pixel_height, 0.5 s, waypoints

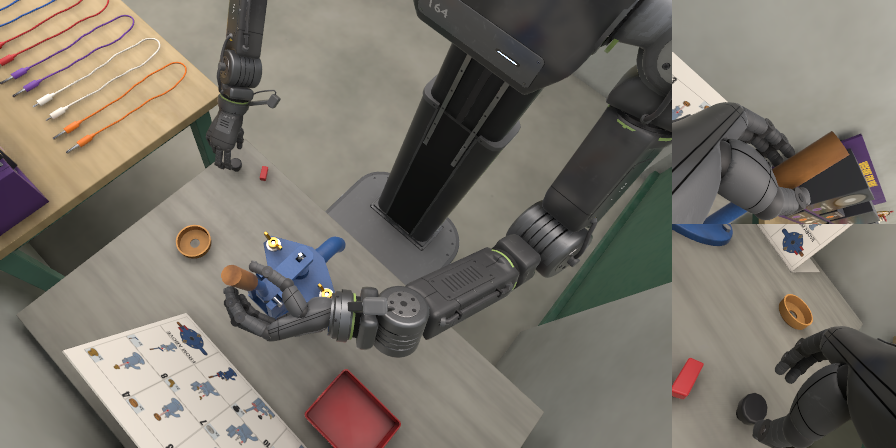R -152 897 533, 0 100 0, -40 0 -92, 44, tips 13 10 105, 20 67 105, 6 67 105, -9 34 55, -18 33 50. L -63 547 144, -74 -15 65, 67 -25 70, 29, tips 12 -18 105, 18 -60 105, 3 -60 105, -10 -61 103, -24 -62 92. Base. Camera 962, 9 92 38, 100 -9 0

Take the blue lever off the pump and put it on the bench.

R232154065500499500501t500500500i500500500m500500500r500500500l501500499 L245282415500500500489t500494500i499505500m500505500r500507500l501506500 B500500500
